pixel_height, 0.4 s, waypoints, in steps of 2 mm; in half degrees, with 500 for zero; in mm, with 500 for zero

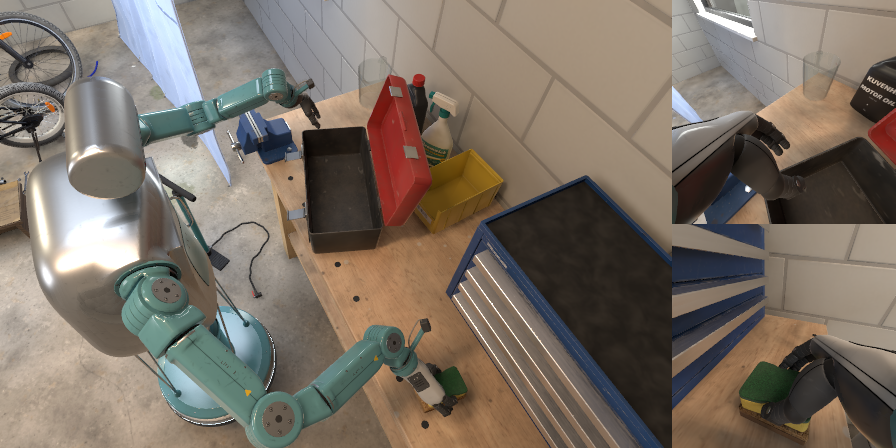R 253 1074 249, 54 82 19, 33 0 -94, 53, tips 15 13 125, 21 79 126, 4 81 125. L -63 985 1037, 52 82 -22, 9 -31 -95, 45, tips 15 -17 124, 21 -77 125, 4 -77 125. Camera 2027, 0 84 55, 100 0 0

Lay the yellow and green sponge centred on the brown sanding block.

R442387469500500500485t500504500i500498500m500499500 L315119521500500500501t499500500i500500500m500500500
